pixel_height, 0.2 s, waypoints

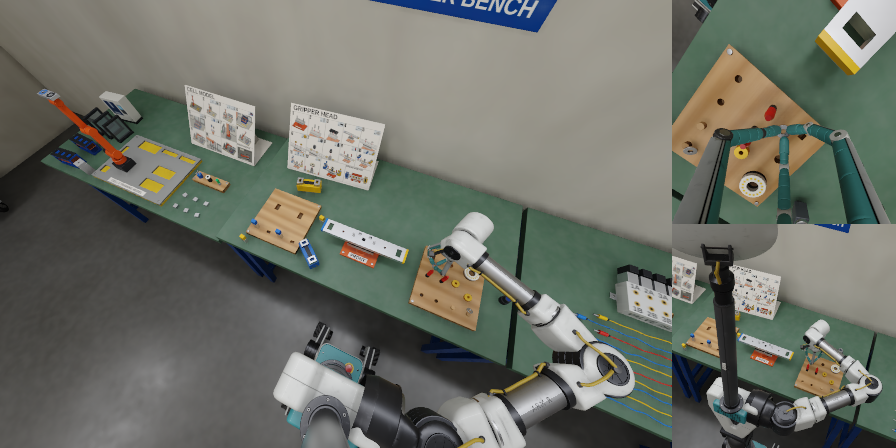R 372 902 307, 0 100 0, 22 0 98, 10, tips 0 -12 198, 10 5 199, -9 6 199. Base. Camera 973, 0 88 47, 100 1 0

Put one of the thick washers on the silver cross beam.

R432259100500500500501t500516494i477487489m522487490 B500500500
